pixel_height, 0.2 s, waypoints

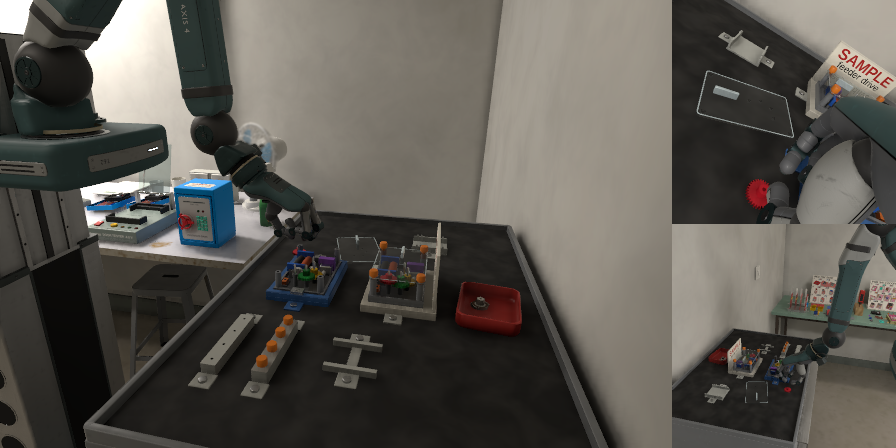R -66 290 719, 13 98 14, 91 -6 -41, 4, tips 18 33 106, 18 61 108, 7 43 74. Base. Camera 315, 0 33 94, 100 -1 0

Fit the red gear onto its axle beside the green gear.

R298243019500500500500t500500500i499501500m500500499 B500500500
